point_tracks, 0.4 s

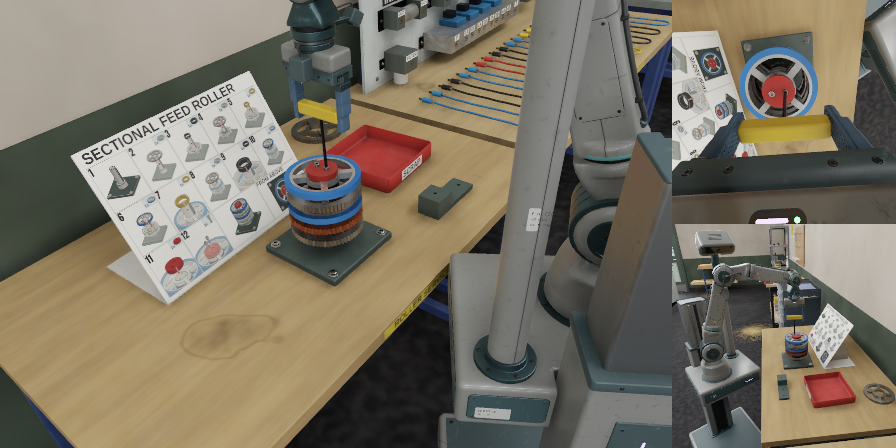R -25 -181 926, 7 80 59, 75 35 -56, 89. Base. Camera 682, -7 -80 -59
0: (313.7, 44.9, 0.855)
1: (297.3, 108.2, 0.957)
2: (344.8, 123.9, 0.896)
base: (0.000, 0.000, 0.000)

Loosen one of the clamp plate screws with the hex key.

0: (312.6, 46.6, 0.856)
1: (290.3, 121.6, 0.921)
2: (348.2, 113.1, 0.932)
